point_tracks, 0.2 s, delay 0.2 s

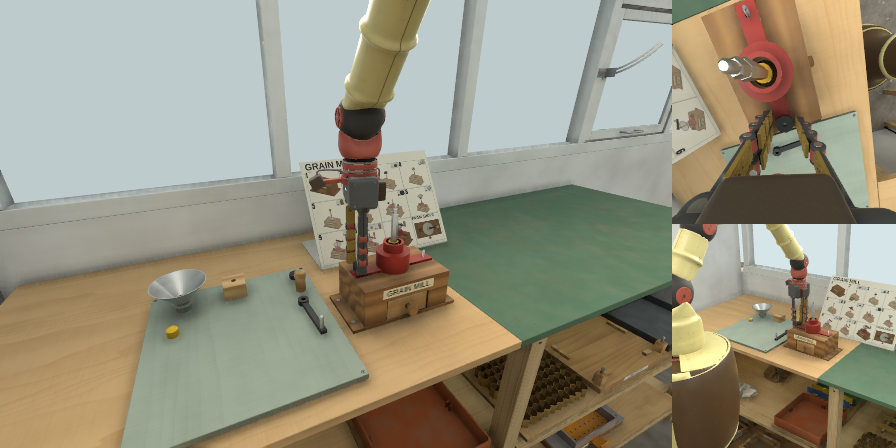R 48 72 644, 2 93 38, 12 37 -92, 37. Base. Camera 428, -2 -92 -38
0: (358.7, 202.5, 0.599)
1: (355.8, 251.7, 0.671)
2: (361.2, 265.0, 0.618)
base: (0.000, 0.000, 0.000)

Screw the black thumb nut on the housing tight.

0: (358.7, 202.4, 0.599)
1: (346.0, 255.4, 0.656)
2: (371.8, 260.9, 0.631)
